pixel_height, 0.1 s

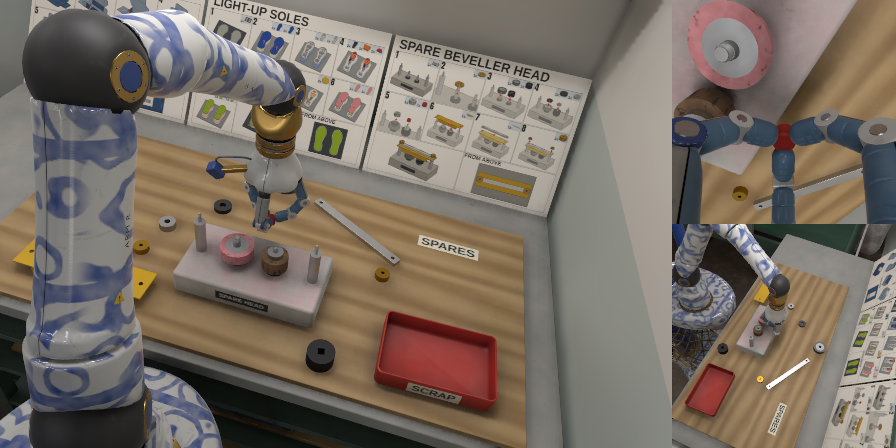R -34 618 665, -1 100 -1, 25 1 97, 12, tips 0 -14 132, 12 7 133, -13 7 132. Base. Camera 721, 9 67 73, 99 -13 0

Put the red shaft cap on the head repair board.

R266212077501500500496t500519484i473485471m526486473 B500500500
